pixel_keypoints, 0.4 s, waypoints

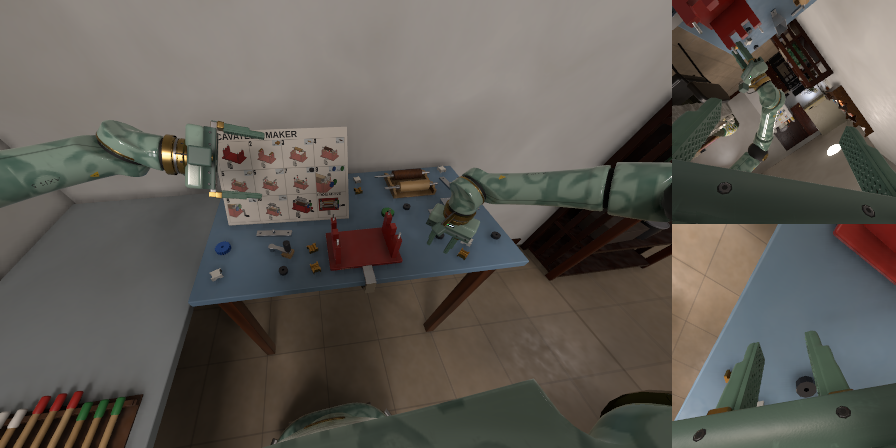R 300 60 654, -1 66 75, -80 -45 39, 39. L -162 -119 460, 92 3 39, 8 -99 -11, 110. Base. Camera 585, 0 -67 -74

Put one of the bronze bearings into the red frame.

R642482487632533490611519488 L352399500
